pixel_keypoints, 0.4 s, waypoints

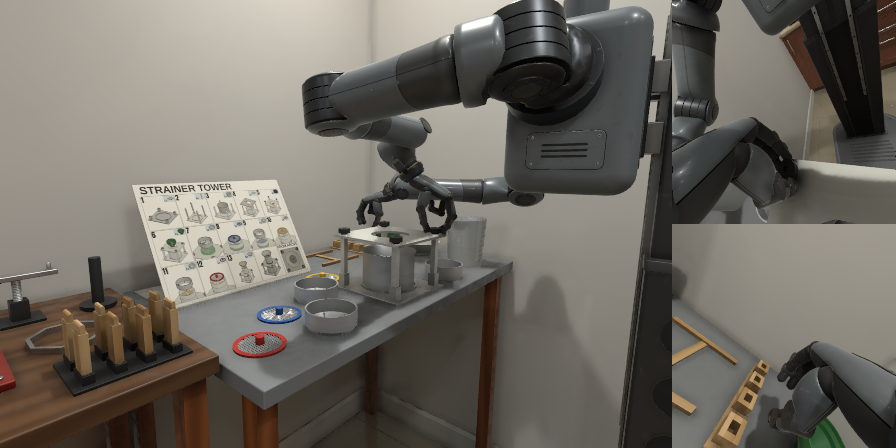R 114 -3 1375, -16 93 33, -69 -34 64, 38, tips 16 20 123, 26 74 125, 6 74 125, -13 40 66. L 246 8 965, -1 99 15, -99 -3 10, 21, tips 16 -28 123, 25 -67 125, 6 -65 124, -13 -41 58. Base. Camera 312, 0 -99 -15

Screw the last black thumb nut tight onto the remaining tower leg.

R537449499536500502526493497t500500500i500500500m500500500r500500500 L600431499593502508602504492t502488497i499511497m500505498r500499498 B500500500
